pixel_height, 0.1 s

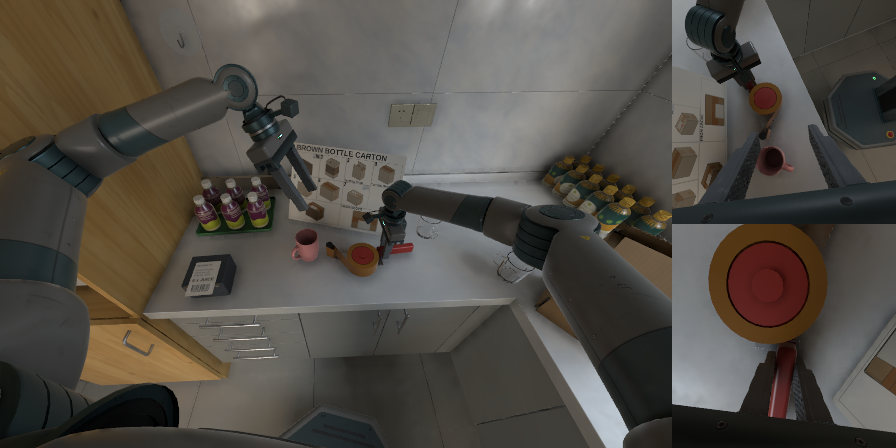R 172 689 520, 0 100 0, -14 0 99, 22. L -72 378 457, 41 91 -9, -21 0 -98, 65. Base. Head 12 46. Camera 708, 0 72 69, 100 0 0

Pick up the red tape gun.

R384248035500500500478 L305195330 B500500500
